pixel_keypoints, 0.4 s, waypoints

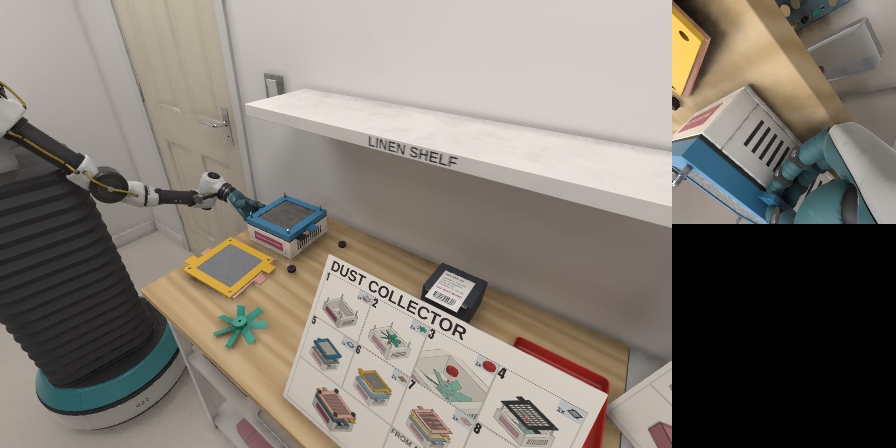R -245 -51 1123, 89 -5 -46, 25 89 39, 2, tips 15 39 123, 23 56 124, 6 55 123, -9 40 59, -21 40 54. Base. Camera 647, -1 -83 -55

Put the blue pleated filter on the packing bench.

R401480498425469497427474493t502519492i498490496m500493497r499501498l500501498
